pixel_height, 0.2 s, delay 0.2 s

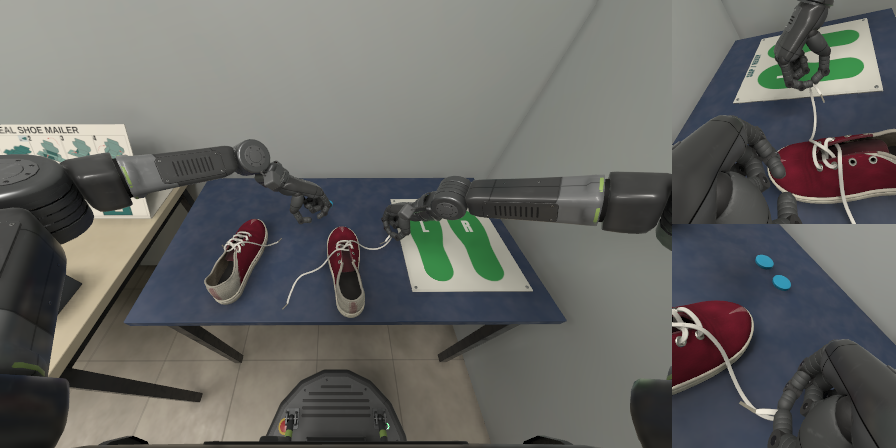R 159 516 404, -12 98 -16, -46 9 89, 0, tips 18 39 107, 19 51 108, 6 44 68, -10 41 61, -21 41 55. L -57 448 399, 15 95 -28, -88 0 -47, 6, tips 17 -32 107, 18 -62 108, 6 -44 74, -10 -40 66, -21 -39 59. Base. Head 0 46. Camera 602, 0 76 66, 100 0 0

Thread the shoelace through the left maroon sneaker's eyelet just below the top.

R388232105507537491500t500505498i501495497m500501497r500501498l500500498 L314220154500500500499t500500500i500501500m500500501r500500500l500500500 B500500500
